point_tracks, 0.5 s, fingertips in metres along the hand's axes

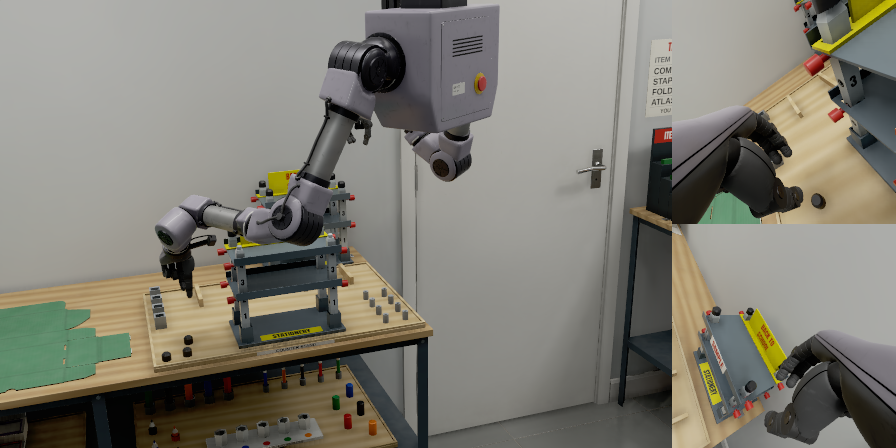R 68 -255 2364, 4 95 31, -76 -17 63, 38, tips 15 20 124, 23 73 125, 5 73 126, -11 40 66, -27 38 59. L -369 161 1946, 8 94 33, 30 29 -91, 37, tips 15 -21 125, 23 -72 126, 5 -72 125, -11 -40 66, -27 -38 59. Base. Camera 1738, -4 -95 -31
0: (356.2, 99.3, 2.327)
1: (364.9, 139.8, 2.346)
2: (349.9, 137.8, 2.382)
3 thumb: (0.015, 0.020, 0.124)
4 index: (0.023, 0.073, 0.125)
5 middle: (0.005, 0.073, 0.126)
6 ring: (-0.011, 0.040, 0.066)
7 little: (-0.027, 0.038, 0.059)
10: (180.1, 242.5, 1.906)
11: (188.5, 291.5, 1.920)
12: (185.7, 283.2, 1.972)
13 thumb: (0.015, -0.021, 0.125)
14 index: (0.023, -0.072, 0.126)
15 middle: (0.005, -0.072, 0.125)
16 ring: (-0.011, -0.040, 0.066)
17 little: (-0.027, -0.038, 0.059)
base: (0.000, 0.000, 0.000)

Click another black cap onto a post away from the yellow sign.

0: (356.2, 99.3, 2.327)
1: (364.8, 139.8, 2.346)
2: (349.8, 137.8, 2.382)
5 middle: (0.005, 0.073, 0.125)
6 ring: (-0.012, 0.041, 0.065)
7 little: (-0.027, 0.037, 0.059)
10: (181.0, 274.7, 1.932)
11: (187.3, 323.3, 1.944)
12: (184.9, 314.3, 1.995)
13 thumb: (0.015, -0.020, 0.125)
